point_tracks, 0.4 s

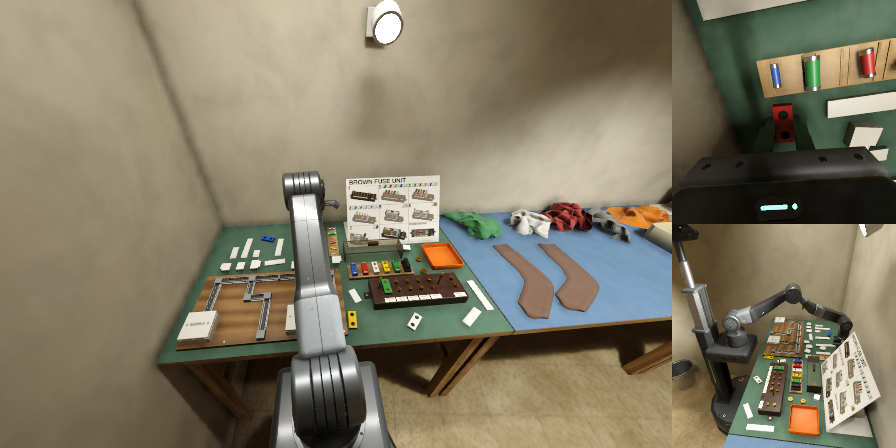R -84 26 1099, 0 79 61, 3 61 -79, 25. Base. Camera 704, 0 -79 -61
0: (316.5, 207.7, 1.026)
1: (317.9, 225.4, 1.117)
2: (317.5, 231.2, 1.082)
base: (0.000, 0.000, 0.000)

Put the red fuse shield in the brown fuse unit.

0: (316.2, 197.6, 0.991)
1: (317.6, 217.1, 1.080)
2: (317.3, 222.0, 1.049)
